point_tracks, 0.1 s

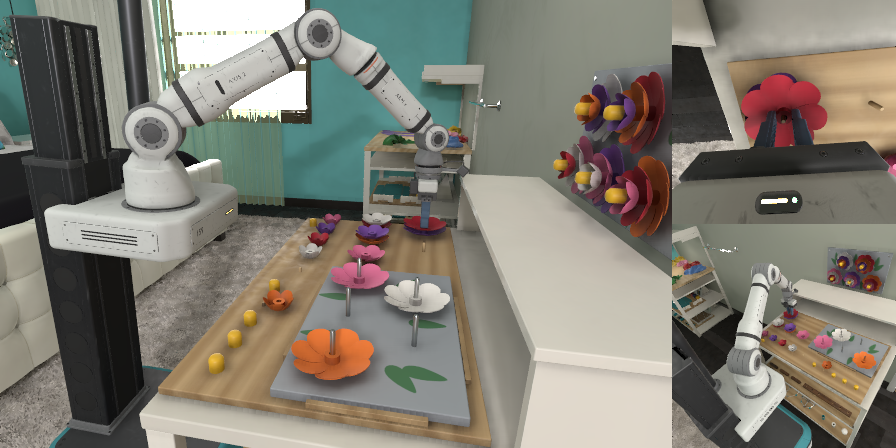R 239 -7 1106, -1 95 32, -19 31 -93, 21. Base. Camera 1148, 1 -95 -32
0: (427.1, 176.7, 1.068)
1: (423.4, 218.2, 1.125)
2: (423.6, 222.8, 1.087)
base: (0.000, 0.000, 0.000)

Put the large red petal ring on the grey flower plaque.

0: (427.1, 176.7, 1.068)
1: (423.5, 218.7, 1.120)
2: (423.6, 222.3, 1.091)
